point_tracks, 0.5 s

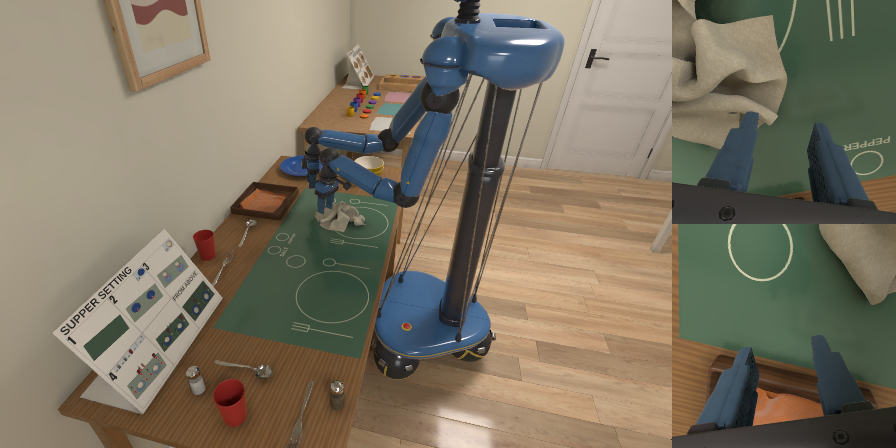R -111 -186 1777, -8 80 59, 19 59 -78, 46. L -44 -67 1622, -9 82 57, -61 41 -68, 43. Base. Camera 1719, -1 -83 -56
0: (311.5, 157.5, 1.706)
1: (309.3, 177.8, 1.803)
2: (311.5, 185.4, 1.751)
10: (326.4, 180.9, 1.554)
11: (319.3, 209.6, 1.600)
12: (329.0, 203.8, 1.643)
base: (0.000, 0.000, 0.000)

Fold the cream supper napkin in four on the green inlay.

0: (320.6, 161.4, 1.690)
1: (321.8, 182.4, 1.786)
2: (319.8, 189.7, 1.731)
10: (337.2, 188.6, 1.562)
11: (334.2, 218.0, 1.605)
12: (339.1, 210.2, 1.654)
